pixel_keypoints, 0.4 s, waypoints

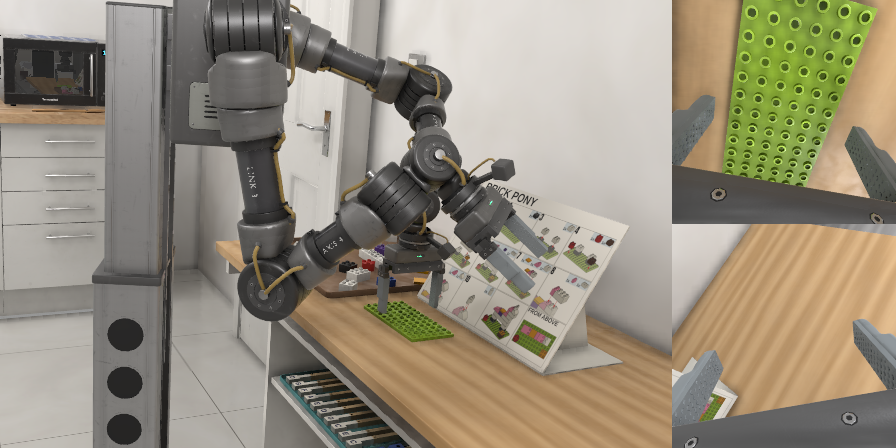R 284 59 1170, 71 70 0, -37 38 -85, 110. L 145 159 1609, -8 97 24, -89 4 -46, 110. Base. Camera 566, 7 -97 -24

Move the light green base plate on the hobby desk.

R634473500 L576550504542640504597631503 B500500500
